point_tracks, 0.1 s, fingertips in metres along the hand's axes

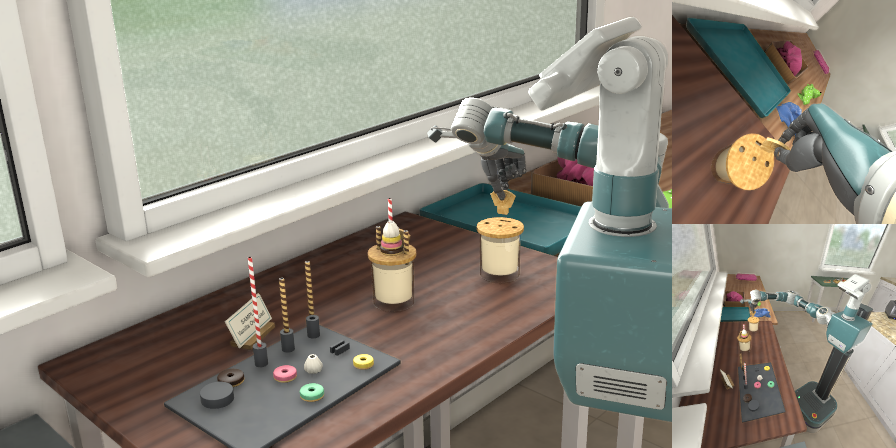R 363 -69 1795, 24 92 32, 54 -40 74, 0, tips 15 37 124, 16 55 125, 6 44 71, -10 41 63, -22 39 58. Base. Camera 816, -6 -93 -37
0: (492.2, 138.9, 1.757)
1: (500.4, 192.9, 1.788)
2: (504.0, 189.5, 1.803)
3 thumb: (0.015, 0.037, 0.124)
4 index: (0.016, 0.055, 0.125)
5 middle: (0.006, 0.044, 0.071)
6 ring: (-0.010, 0.041, 0.063)
7 little: (-0.022, 0.039, 0.058)
base: (0.000, 0.000, 0.000)

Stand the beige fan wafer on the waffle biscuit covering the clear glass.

0: (494.5, 139.0, 1.772)
1: (502.5, 192.7, 1.803)
2: (506.7, 189.3, 1.817)
3 thumb: (0.015, 0.039, 0.123)
4 index: (0.016, 0.053, 0.125)
5 middle: (0.006, 0.044, 0.072)
7 little: (-0.021, 0.039, 0.058)
